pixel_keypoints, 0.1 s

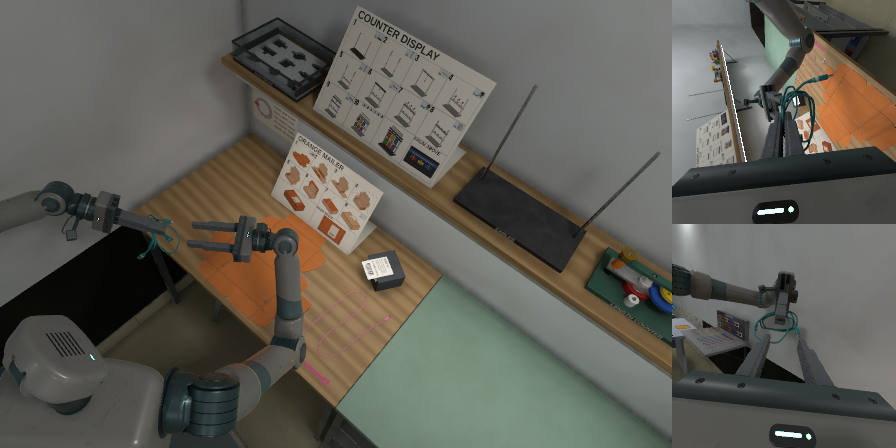R -399 29 1252, -99 -9 -6, 4 -82 57, 51. L -477 14 1212, 88 30 37, -48 49 73, 5. Base. Camera 2308, 11 -56 -82

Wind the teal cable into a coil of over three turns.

R401520500 L279486500325508498326504502 B500500507
